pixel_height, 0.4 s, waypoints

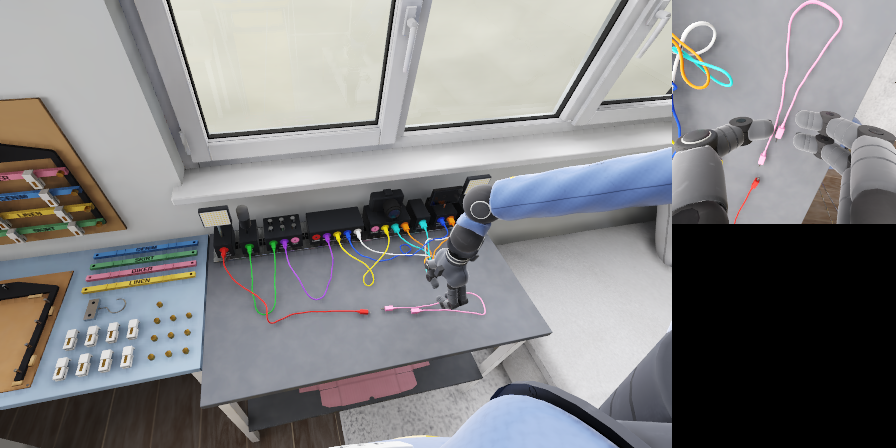R 340 867 504, 1 100 0, 38 -1 -92, 24, tips 0 -24 159, 15 22 160, -15 23 160. Base. Head -16 49. Camera 960, 3 75 66, 100 -3 0

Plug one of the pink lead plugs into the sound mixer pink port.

R386300061500524500501t500499500i500500500m500500500 B500500500
